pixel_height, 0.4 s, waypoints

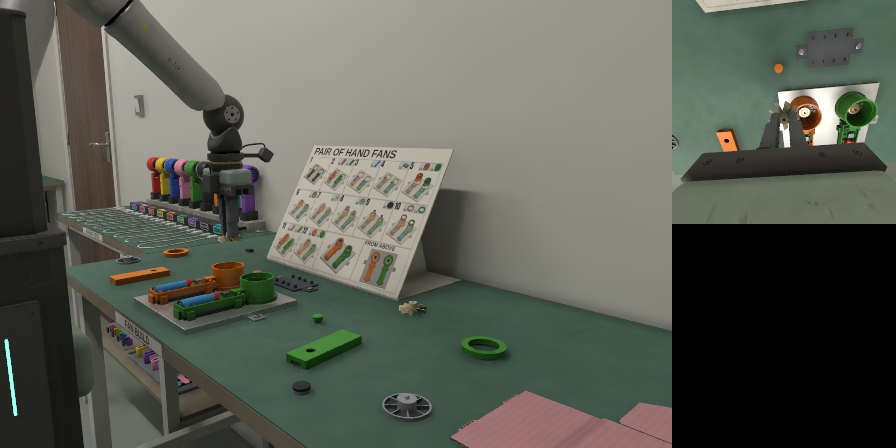R -213 194 1028, 1 100 1, 65 0 -76, 12. Base. Camera 304, 0 18 98, 100 1 0

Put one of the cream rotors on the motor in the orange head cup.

R226244090499498501488 B500500500
